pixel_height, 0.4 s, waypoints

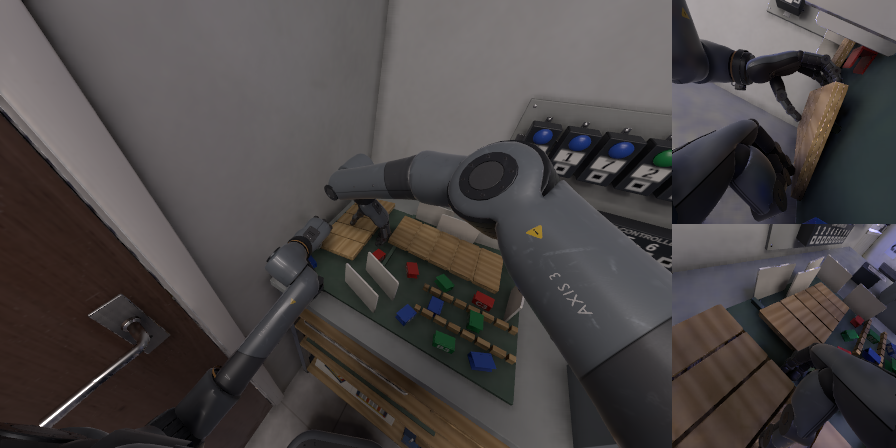R 100 493 526, -28 94 19, 89 33 -32, 80, tips 17 -2 124, 28 95 125, 6 95 125, -17 95 121. L -47 497 501, -3 74 67, -57 54 -62, 0, tips 24 -44 80, 24 -48 124, 6 -44 75, -13 -40 67. Base. Head 8 42. Camera 534, 0 67 74, 100 0 0

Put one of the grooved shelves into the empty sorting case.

R363227038500500500501t500500500i500500500m500503500r500499500 L320236029498500501500t500500501i500503499m500500501r500500501 B500500499 E496500
